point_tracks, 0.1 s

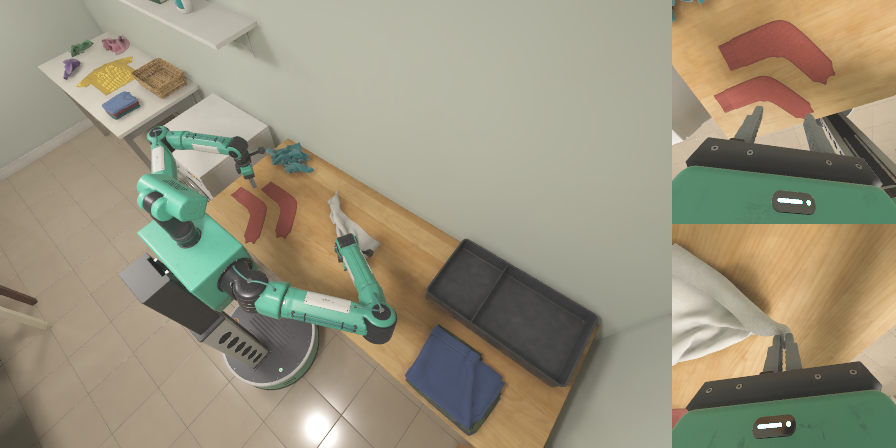R 61 189 1422, 9 53 84, 6 84 -54, 6. L -392 -206 1500, 9 54 84, 32 78 -53, 61. Base. Camera 1415, -8 -53 -84
0: (347.1, 253.1, 1.321)
1: (348.5, 262.6, 1.429)
2: (349.0, 267.9, 1.415)
10: (243.5, 161.4, 1.399)
11: (253.5, 185.4, 1.478)
12: (250.3, 173.3, 1.521)
base: (0.000, 0.000, 0.000)

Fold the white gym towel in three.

0: (346.9, 255.7, 1.315)
1: (348.1, 265.1, 1.423)
2: (348.6, 270.7, 1.408)
10: (243.5, 161.5, 1.399)
11: (253.5, 185.5, 1.478)
12: (250.3, 173.3, 1.521)
